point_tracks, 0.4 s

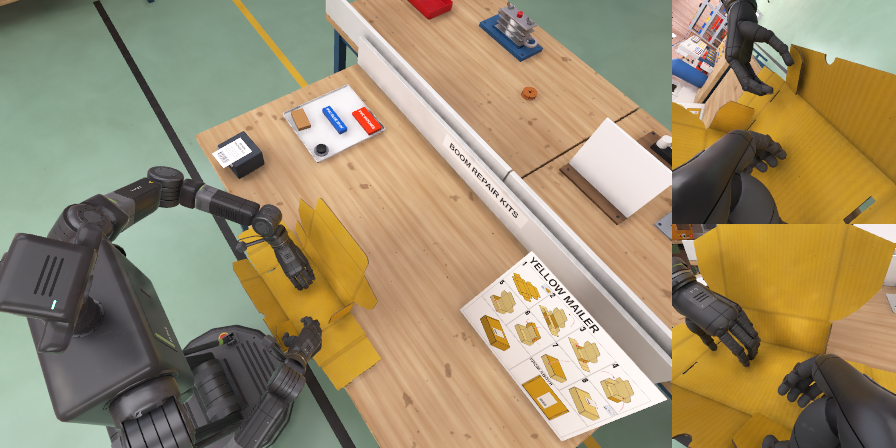R -114 299 1211, -37 -4 93, 79 -54 29, 47, tips 15 15 123, 21 76 125, 4 77 125, -12 76 122, -28 79 109. L -128 155 1321, 14 40 91, -49 -77 41, 80, tips 14 0 124, 22 -95 125, 4 -93 125, -12 -94 122, -28 -95 107. Base. Camera 2060, 1 -46 -89
0: (308.2, 340.2, 1.099)
1: (285.5, 334.7, 1.201)
2: (304.6, 320.5, 1.220)
3: (0.015, 0.015, 0.123)
4: (0.021, 0.076, 0.125)
5: (0.004, 0.077, 0.125)
6: (-0.012, 0.076, 0.122)
7: (-0.028, 0.079, 0.109)
10: (284.5, 260.5, 1.212)
11: (287.0, 259.8, 1.341)
12: (301.3, 286.0, 1.300)
13: (0.014, 0.000, 0.124)
14: (0.022, -0.095, 0.125)
15: (0.004, -0.093, 0.125)
16: (-0.012, -0.094, 0.122)
17: (-0.028, -0.095, 0.107)
base: (0.000, 0.000, 0.000)

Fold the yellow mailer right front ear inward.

0: (312.5, 346.4, 1.093)
1: (287.9, 341.5, 1.194)
2: (309.9, 324.9, 1.216)
3: (0.014, 0.006, 0.124)
5: (0.004, 0.078, 0.125)
6: (-0.012, 0.078, 0.121)
7: (-0.028, 0.080, 0.109)
10: (283.9, 263.6, 1.228)
11: (287.1, 264.8, 1.355)
12: (299.0, 287.0, 1.319)
13: (0.019, -0.012, 0.125)
14: (0.023, -0.095, 0.125)
17: (-0.028, -0.094, 0.107)
